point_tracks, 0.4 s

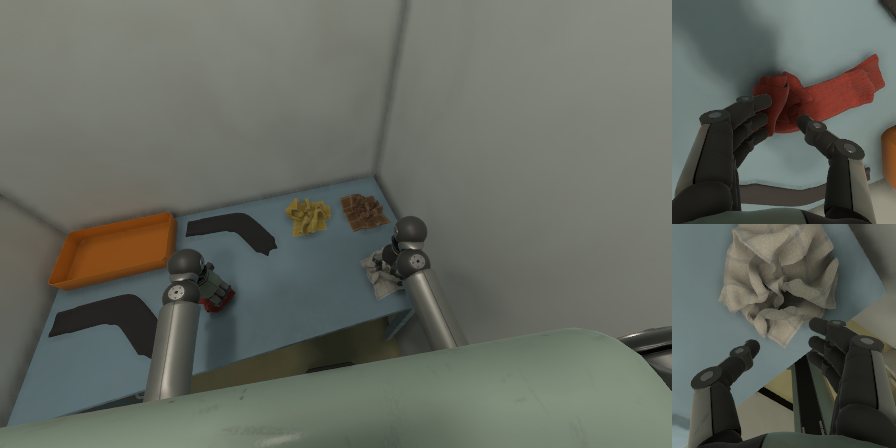R 176 152 777, -1 57 82, 90 37 -24, 57, tips 0 -38 145, 23 37 147, 0 37 147, -23 37 147. L -400 224 787, -16 54 83, -95 -31 2, 33, tips 0 24 145, 23 -23 147, 0 -27 146, -23 -26 147. Base. Head -9 54. Camera 1625, 0 -58 -81
0: (398.7, 253.0, 0.678)
1: (378.8, 265.8, 0.786)
2: (401.9, 275.8, 0.768)
3: (0.000, -0.038, 0.145)
4: (0.023, 0.037, 0.147)
5: (0.000, 0.037, 0.147)
6: (-0.023, 0.037, 0.147)
10: (199.4, 279.6, 0.688)
11: (203.0, 290.1, 0.787)
12: (218.4, 295.3, 0.786)
13: (0.000, 0.024, 0.145)
14: (0.023, -0.023, 0.147)
15: (0.000, -0.027, 0.146)
16: (-0.023, -0.026, 0.147)
base: (0.000, 0.000, 0.000)
head: (-0.152, 0.948)

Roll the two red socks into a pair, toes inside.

0: (398.8, 253.0, 0.678)
1: (378.9, 265.8, 0.786)
2: (402.1, 275.9, 0.767)
5: (0.000, 0.036, 0.147)
6: (-0.023, 0.036, 0.147)
10: (213.1, 281.8, 0.670)
11: (208.4, 289.7, 0.766)
12: (229.2, 297.3, 0.771)
13: (0.000, 0.033, 0.145)
14: (0.023, -0.032, 0.147)
15: (0.000, -0.032, 0.147)
16: (-0.023, -0.032, 0.147)
